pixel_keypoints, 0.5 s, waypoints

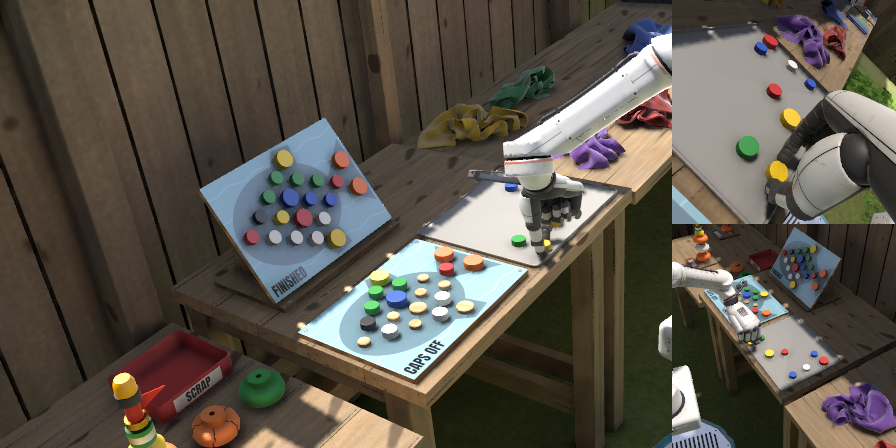R 431 33 1734, 16 86 48, 45 -49 74, 11, tips 21 43 176, 22 89 177, 9 62 93, -14 59 83, -30 58 75. Base. Camera 1764, -16 -87 -47

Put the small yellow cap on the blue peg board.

R696435489697515492699508488t501509498i501491498m500502496r499502497l500501498 B500500500
